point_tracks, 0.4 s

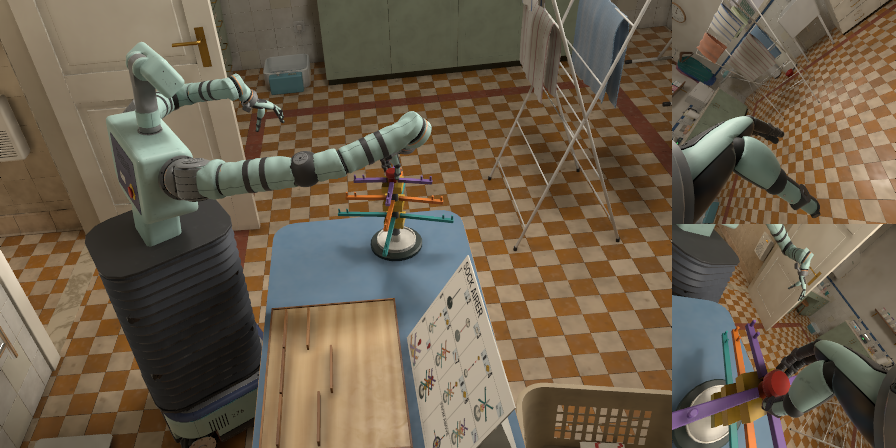R 156 -144 1781, 10 78 62, -44 -52 73, 35, tips 12 15 105, 20 63 105, 5 63 106. L -238 -357 2304, 10 78 61, -85 39 -36, 81, tips 13 10 103, 18 -89 104, 3 -90 105. Base. Camera 1256, -10 -78 -61
0: (389.1, 133.6, 1.707)
1: (396.3, 175.7, 1.760)
2: (386.2, 166.5, 1.801)
3: (0.012, 0.015, 0.105)
4: (0.020, 0.063, 0.105)
5: (0.005, 0.063, 0.106)
10: (263.1, 93.4, 2.231)
11: (256.4, 128.5, 2.286)
12: (281.1, 119.1, 2.322)
13: (0.013, 0.010, 0.103)
14: (0.018, -0.089, 0.104)
15: (0.003, -0.090, 0.105)
base: (0.000, 0.000, 0.000)

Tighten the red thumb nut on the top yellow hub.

0: (389.3, 133.6, 1.708)
1: (394.5, 173.9, 1.769)
2: (388.2, 168.3, 1.794)
3: (0.016, 0.045, 0.095)
4: (0.019, 0.049, 0.102)
5: (0.005, 0.049, 0.101)
10: (263.4, 93.4, 2.232)
11: (256.6, 128.5, 2.287)
12: (281.3, 119.1, 2.323)
